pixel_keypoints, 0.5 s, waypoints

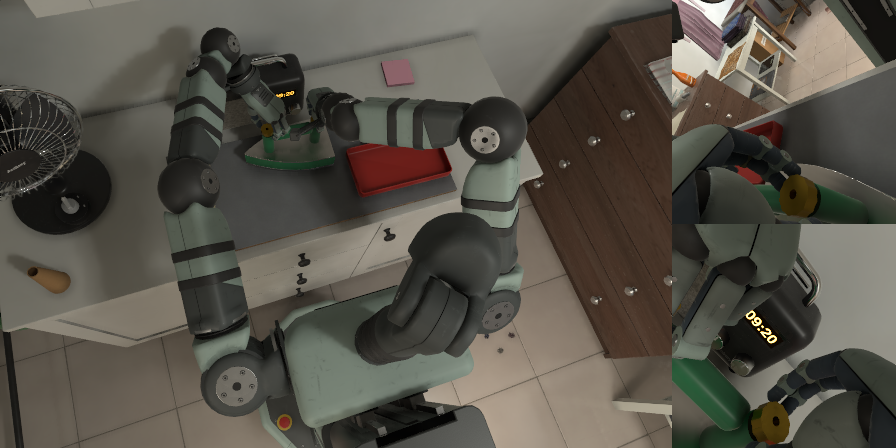R -42 -230 1000, -8 31 95, -25 -93 28, 31, tips 13 17 105, 20 61 106, 6 61 105, -8 33 55. L -147 -206 980, -8 32 94, -87 -49 9, 31, tips 12 -17 104, 20 -61 106, 5 -61 105, -8 -34 55. Base. Camera 1016, 10 -32 -94

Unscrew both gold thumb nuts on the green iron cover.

R484295498484360498477326500t500500500i500500500m500500500r500500500 L428308498420347499442366498t500501500i500500500m500500500r500500500 B500500500
